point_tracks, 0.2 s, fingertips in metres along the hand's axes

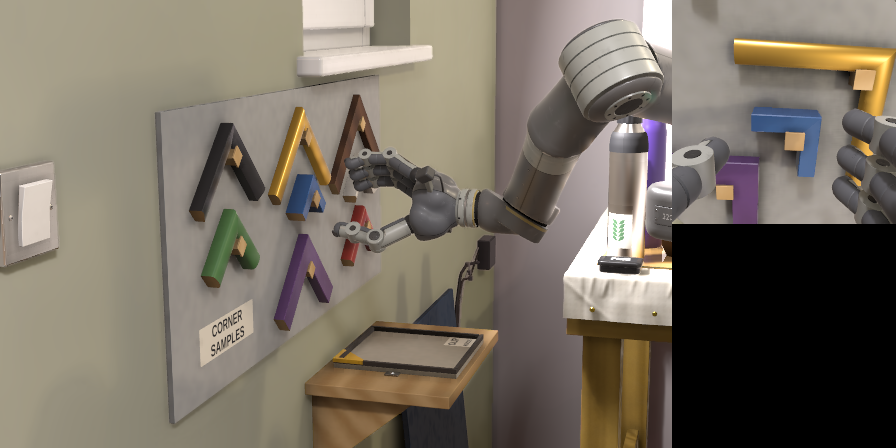R 30 -37 1776, -94 -6 34, 24 -82 51, 86, tips 0 -56 176, 30 53 178, 0 53 178, -30 53 178. Camera 1517, -2 -98 -18
0: (425.2, 204.7, 1.735)
1: (346.0, 227.4, 1.749)
2: (361.1, 174.3, 1.803)
3 thumb: (0.000, -0.056, 0.176)
4 index: (0.030, 0.053, 0.178)
5 middle: (0.000, 0.053, 0.178)
6 ring: (-0.030, 0.053, 0.178)

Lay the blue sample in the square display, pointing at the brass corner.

0: (408.4, 203.7, 1.747)
1: (329.8, 226.4, 1.760)
2: (345.4, 173.5, 1.815)
4 index: (0.030, 0.054, 0.178)
5 middle: (0.000, 0.054, 0.178)
6 ring: (-0.030, 0.054, 0.178)
